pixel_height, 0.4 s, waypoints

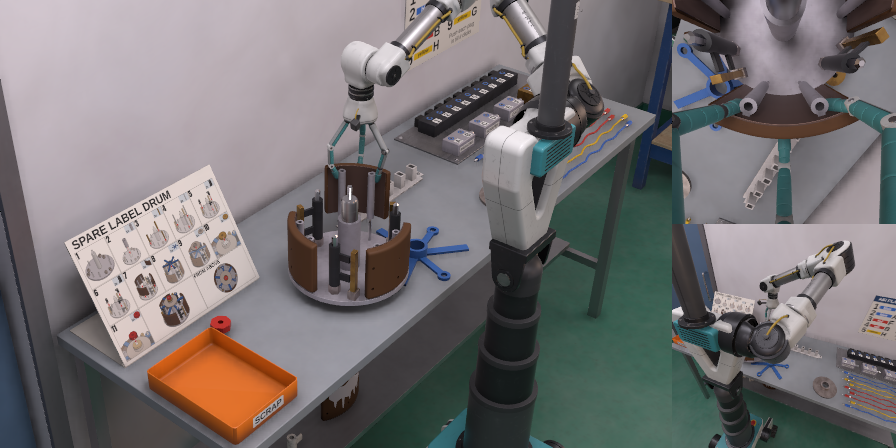R 64 1244 2073, 0 100 1, -77 -1 64, 65, tips 0 -54 199, 47 27 199, -6 4 199. Base. Camera 1463, 0 56 83, 100 -1 0

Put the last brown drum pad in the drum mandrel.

R357179191501500500485t500517499i479484497m518487490 B500500500
